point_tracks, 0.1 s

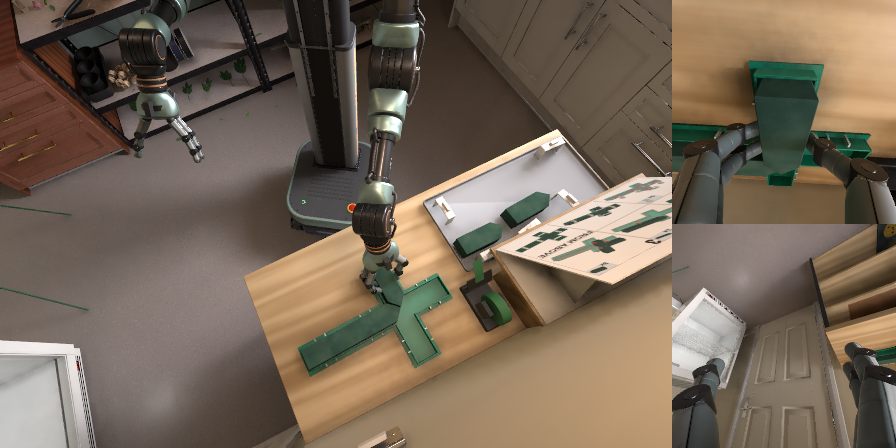R -410 -172 850, -4 84 53, 100 5 -1, 126, tips 0 -75 146, 12 74 147, -12 74 147. L 130 145 891, 23 66 72, 89 -44 12, 41, tips 0 29 145, 12 -29 146, -12 -29 146. Base. Camera 943, -7 -36 -93
0: (155.7, 102.2, 0.786)
1: (137.8, 151.2, 0.851)
2: (197.0, 154.2, 0.849)
3: (0.000, -0.075, 0.146)
4: (0.012, 0.074, 0.147)
5: (-0.012, 0.074, 0.147)
10: (379.1, 251.6, 0.805)
11: (395.9, 274.2, 0.895)
12: (375.2, 285.0, 0.888)
13: (0.000, 0.029, 0.145)
14: (0.012, -0.029, 0.146)
15: (-0.012, -0.029, 0.146)
base: (0.000, 0.000, 0.000)

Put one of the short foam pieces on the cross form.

0: (155.7, 102.1, 0.786)
1: (137.8, 151.1, 0.851)
2: (197.0, 154.1, 0.850)
10: (378.7, 252.2, 0.811)
11: (392.9, 276.0, 0.899)
12: (377.4, 284.1, 0.894)
13: (0.000, 0.005, 0.136)
14: (0.012, -0.008, 0.140)
15: (-0.012, -0.009, 0.140)
